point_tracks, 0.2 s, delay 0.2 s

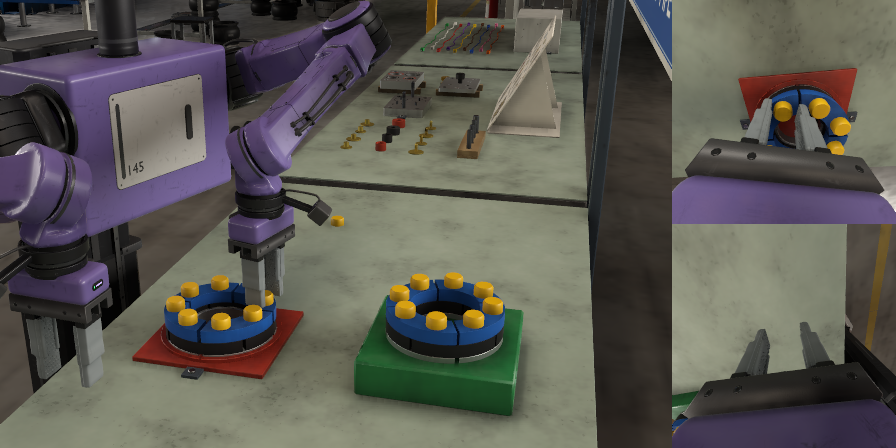R -292 158 923, 0 93 36, -95 -11 30, 44. L -102 97 1203, 1 93 36, -50 31 -81, 35. Base. Camera 595, 0 -93 -36
0: (55.8, 266.7, 0.880)
1: (94.3, 371.5, 0.913)
2: (44.5, 361.8, 0.933)
10: (260.4, 212.2, 1.160)
11: (252.4, 298.2, 1.181)
12: (274.2, 283.9, 1.225)
base: (0.000, 0.000, 0.000)

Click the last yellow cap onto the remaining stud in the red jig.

0: (55.9, 266.9, 0.880)
1: (94.4, 371.7, 0.913)
2: (44.6, 362.0, 0.933)
10: (260.1, 187.9, 1.146)
11: (251.3, 275.1, 1.168)
12: (273.4, 261.3, 1.212)
base: (0.000, 0.000, 0.001)
